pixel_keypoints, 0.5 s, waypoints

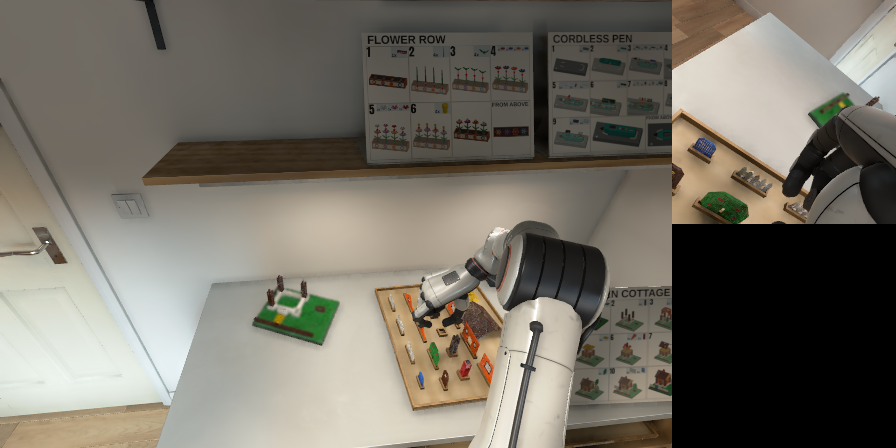R 283 287 876, -1 83 55, -100 4 -8, 14, tips 24 41 155, 25 92 157, 9 62 105, -14 57 94, -30 56 84. Base. Camera 824, 0 -84 -54

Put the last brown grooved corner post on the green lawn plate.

R630612486624657486615658486t500500500i500500500m500500500r500500500l500500500 B500500500
